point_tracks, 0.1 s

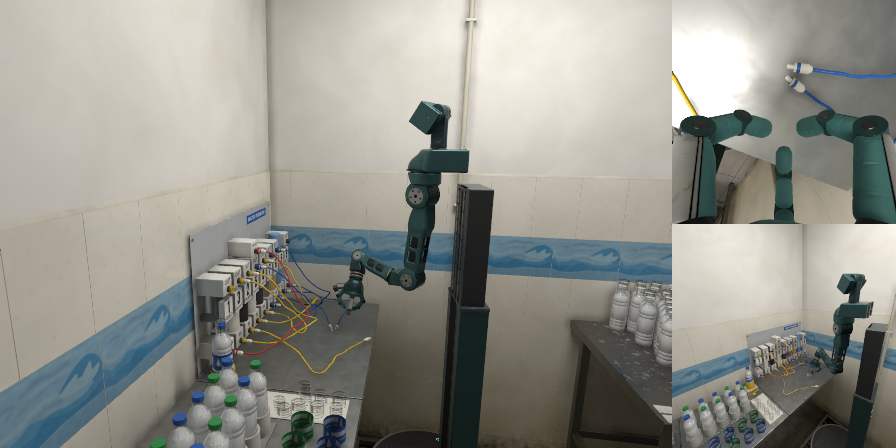R 55 386 1878, -20 92 34, 9 -33 94, 30, tips 0 -23 137, 20 12 137, -21 12 137. Base. Camera 849, 1 -98 -20
0: (353.0, 286.2, 1.838)
1: (347.0, 312.6, 1.855)
2: (347.7, 306.7, 1.902)
3: (0.000, -0.023, 0.137)
4: (0.020, 0.012, 0.137)
5: (-0.021, 0.012, 0.137)
base: (0.000, 0.000, 0.000)

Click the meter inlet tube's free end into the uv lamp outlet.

0: (349.8, 292.0, 1.847)
1: (343.8, 317.6, 1.871)
2: (341.8, 310.6, 1.916)
3: (0.000, -0.023, 0.136)
4: (0.021, 0.012, 0.137)
